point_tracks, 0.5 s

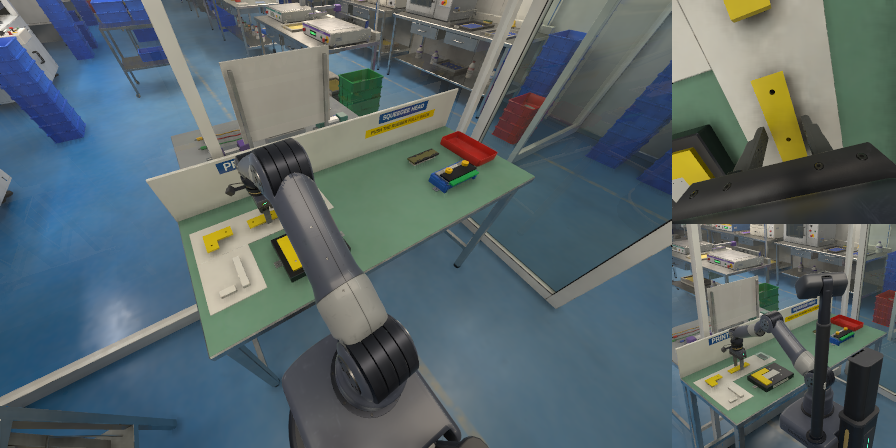R -259 -33 899, 1 65 76, -52 -65 56, 50. Base. Camera 692, 0 -65 -76
0: (257.0, 189.5, 0.808)
1: (268.6, 220.1, 0.879)
2: (261.9, 208.3, 0.919)
base: (0.000, 0.000, 0.000)

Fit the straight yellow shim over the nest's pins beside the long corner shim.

0: (256.9, 189.4, 0.808)
1: (267.4, 218.2, 0.885)
2: (262.7, 209.9, 0.913)
